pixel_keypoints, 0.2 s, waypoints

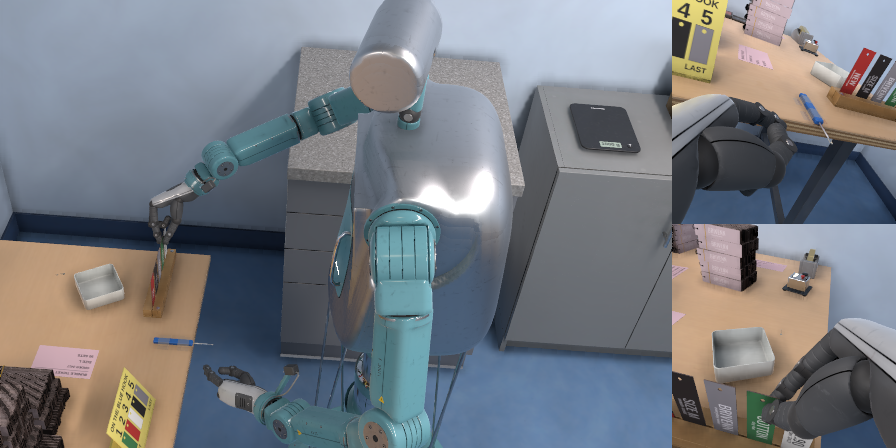R -393 33 1930, -14 98 16, -99 -16 7, 0, tips 15 41 124, 16 53 125, 6 44 73. L -210 314 1791, -13 -26 96, 99 -2 12, 0, tips 33 -78 95, 29 -110 122, 5 -40 64. Base. Camera 2210, 7 -73 -68

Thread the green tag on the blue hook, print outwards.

R333443500t501510497i501490497m500500497 L401758499405720500396721500t501500501i500500500m500501501 B500500500
